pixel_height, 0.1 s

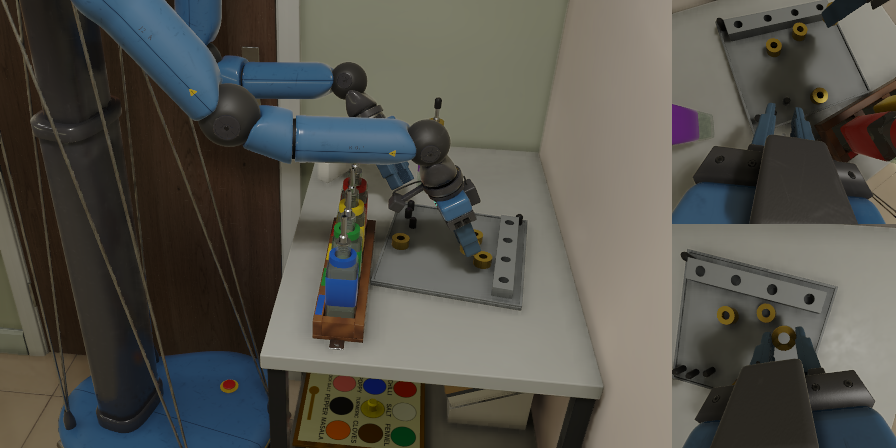R 252 724 1074, 42 91 7, 18 0 -98, 33. L 145 710 1273, 49 74 -46, -69 0 -73, 26. Base. Camera 807, 1 54 84, 100 -2 0

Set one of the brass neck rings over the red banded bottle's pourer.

R461216131500497500488 L400178097 B500500500
